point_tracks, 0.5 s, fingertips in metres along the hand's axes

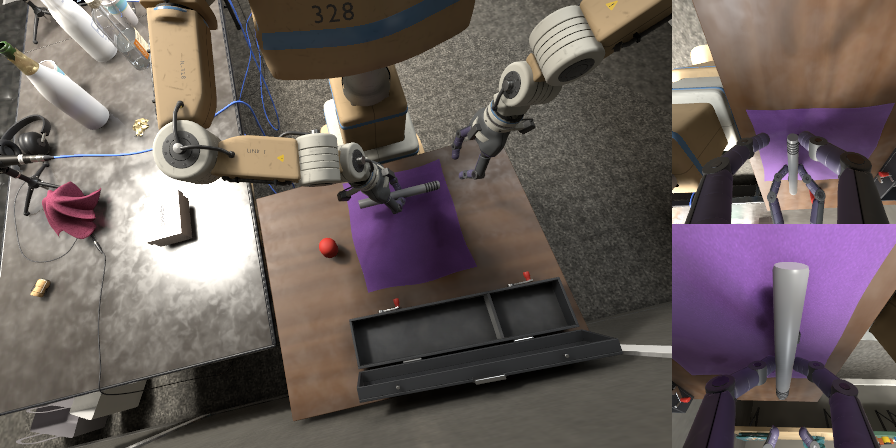R 146 -69 798, 57 16 80, -21 -92 33, 14, tips 0 -15 145, 0 16 146. L 271 -131 748, -12 37 92, 20 92 -34, 32, tips 0 25 146, 0 -24 147. Base. Camera 797, -14 -31 -94
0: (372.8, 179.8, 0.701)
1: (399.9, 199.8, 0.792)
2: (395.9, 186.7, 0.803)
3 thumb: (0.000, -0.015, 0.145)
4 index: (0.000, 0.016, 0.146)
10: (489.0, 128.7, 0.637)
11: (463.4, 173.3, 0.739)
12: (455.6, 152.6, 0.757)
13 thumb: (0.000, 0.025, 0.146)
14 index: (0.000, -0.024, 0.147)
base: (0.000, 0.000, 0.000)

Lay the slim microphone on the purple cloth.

0: (373.4, 187.2, 0.724)
1: (398.9, 203.2, 0.817)
2: (396.6, 195.7, 0.823)
3 thumb: (0.000, 0.006, 0.135)
4 index: (0.000, -0.015, 0.129)
10: (489.0, 128.7, 0.637)
11: (463.4, 173.3, 0.739)
12: (455.7, 152.7, 0.757)
